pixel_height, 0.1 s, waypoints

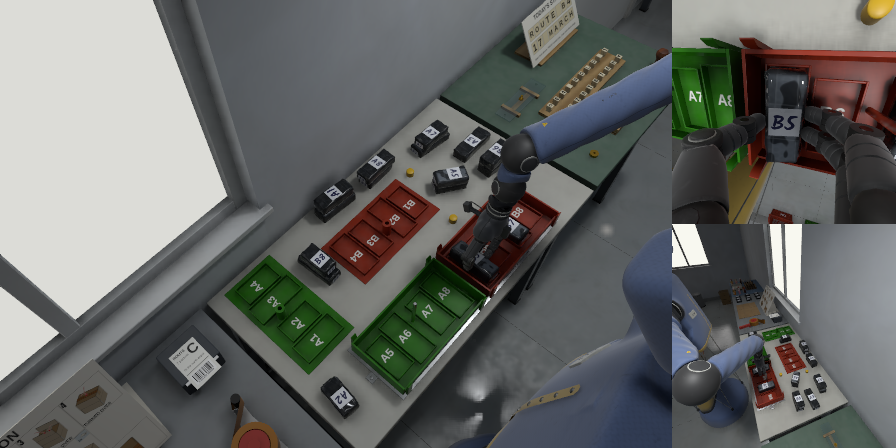R 302 1346 736, -17 97 -17, 67 24 70, 47, tips 0 -35 177, 15 35 178, -15 35 178. Base. Camera 1402, -5 84 54, 100 6 0

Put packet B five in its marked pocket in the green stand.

R475256053501500500486t500508498i500493498m500493498 B500501500
